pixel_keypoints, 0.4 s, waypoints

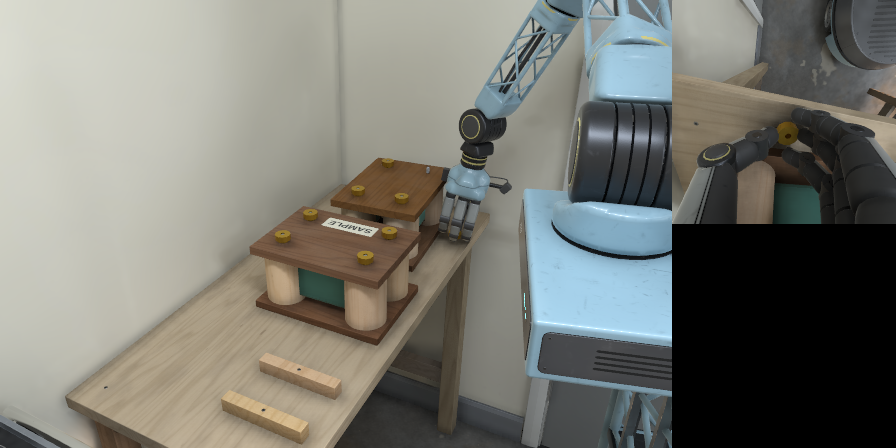R 306 11 1516, -12 87 48, -33 42 -85, 24, tips 0 -19 174, 30 17 175, 0 28 180, -30 9 174. Base. Camera 754, -3 -88 -47

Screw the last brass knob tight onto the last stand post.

R631403478621466475619473483t500511496i500502501m500475493r500502501 B500500500
